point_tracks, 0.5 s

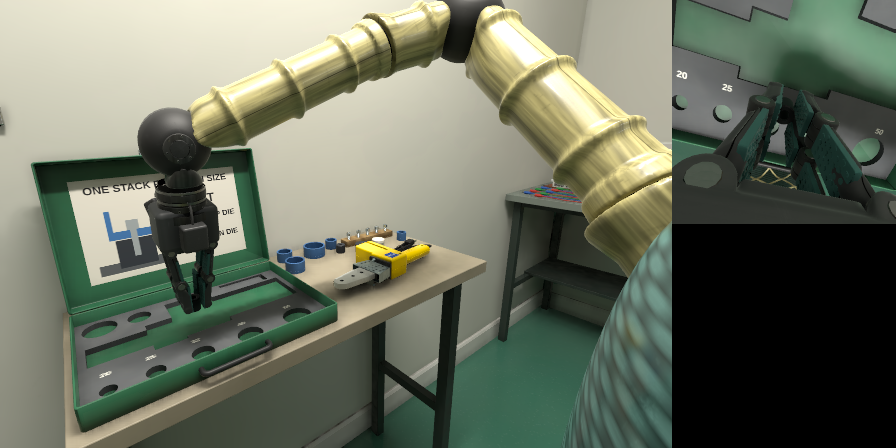R -222 107 541, -6 92 39, 79 -19 59, 15. Base. Camera 1142, -2 -96 -28
0: (183.7, 220.7, 0.494)
1: (180.1, 295.5, 0.530)
2: (203.0, 288.7, 0.551)
base: (0.000, 0.000, 0.000)

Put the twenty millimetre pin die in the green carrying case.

0: (87.2, 256.7, 0.390)
1: (97.0, 342.2, 0.433)
2: (115.6, 336.1, 0.445)
